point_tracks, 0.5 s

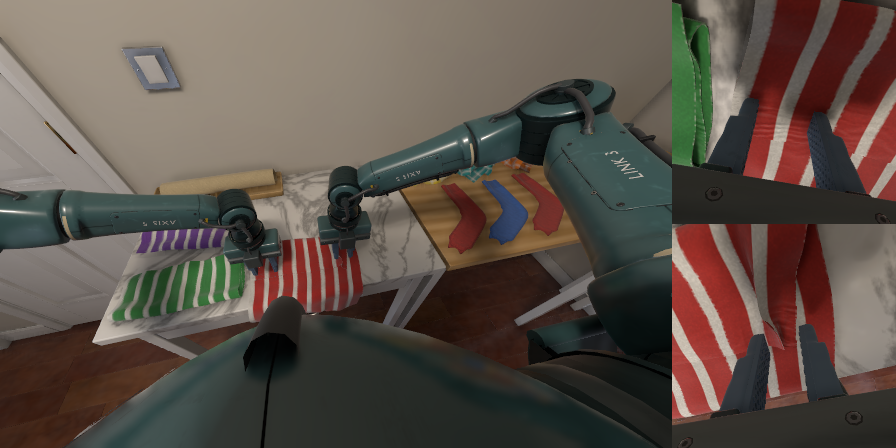R 17 72 564, 0 66 75, 99 -12 11, 24. L -179 111 565, 1 65 76, 98 -16 12, 40. Base. Head -11 49. Camera 1353, 0 -66 -75
0: (343.1, 219.5, 0.474)
1: (333.2, 252.8, 0.562)
2: (350.6, 250.5, 0.566)
10: (249.8, 238.5, 0.474)
11: (276.1, 265.0, 0.569)
12: (252.0, 269.3, 0.561)
base: (0.000, 0.000, 0.000)
head: (-0.200, 0.851)

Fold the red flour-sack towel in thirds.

0: (338.0, 226.9, 0.489)
1: (329.8, 258.1, 0.577)
2: (345.6, 256.1, 0.581)
10: (249.7, 239.1, 0.475)
11: (276.0, 265.4, 0.570)
12: (252.0, 269.7, 0.563)
